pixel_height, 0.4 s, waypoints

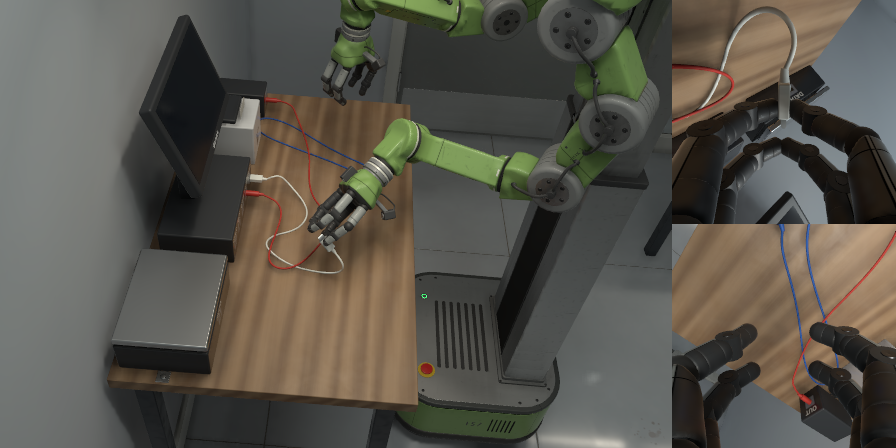R 77 913 1268, -4 100 6, -75 1 -66, 41, tips 19 -29 147, 18 29 146, -18 29 146, -18 -29 146. L 27 981 897, -65 43 -62, 27 -63 -73, 3, tips 18 9 146, 18 -10 146, -18 -7 146, -18 3 146. Base. Camera 1086, 4 73 68, 100 -6 0

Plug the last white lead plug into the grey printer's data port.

R348116186504500505501t500500500i500500500m500500500r500500500 L324208113433519484497t500487494i500520490m500518491r500481490 B500500500
